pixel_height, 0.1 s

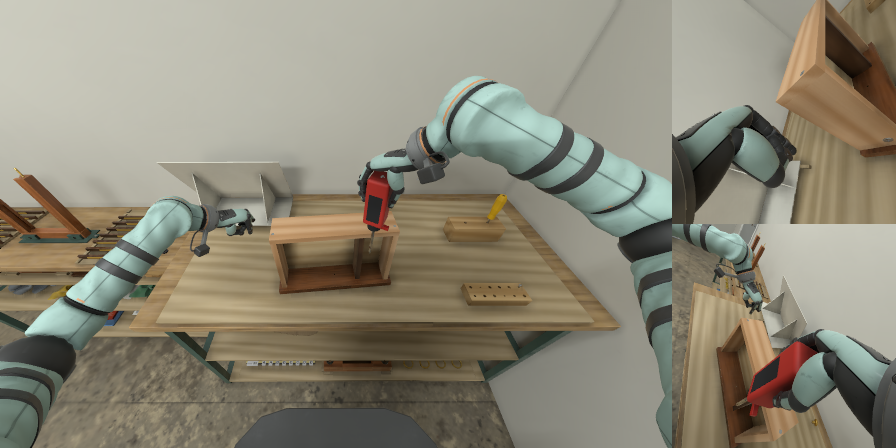R 76 267 351, -10 100 -2, -71 -6 71, 33, tips -1 17 102, 21 60 105, 4 65 106. L -246 464 466, 9 95 29, -74 26 -62, 0, tips 18 -37 68, 15 -40 105, 5 -37 63. Base. Head 0 42. Camera 683, 0 68 73, 100 0 0

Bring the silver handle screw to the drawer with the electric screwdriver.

R400205411499502500486t518546478i496473488m500477492 L248230219500500500500t500500500i500500500m500500500 B500500500
